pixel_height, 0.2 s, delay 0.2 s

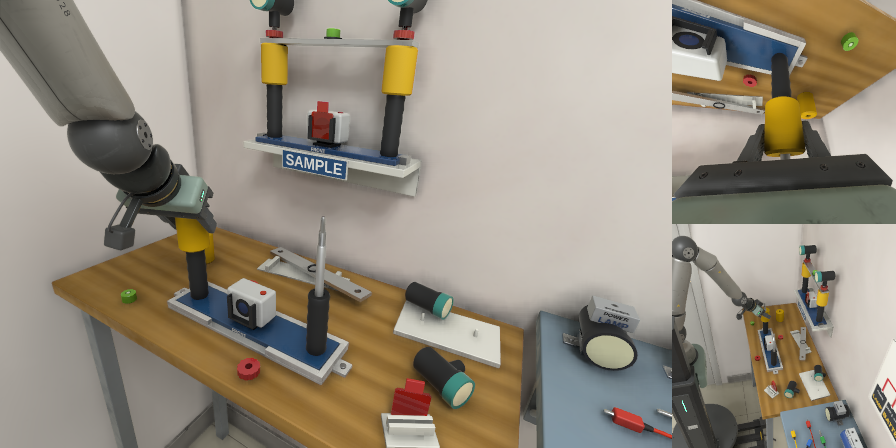R -225 237 531, 7 73 68, -100 0 10, 49. Base. Camera 394, 3 38 92, 100 -7 0

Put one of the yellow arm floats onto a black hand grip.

R192223157500500500517 B500500500
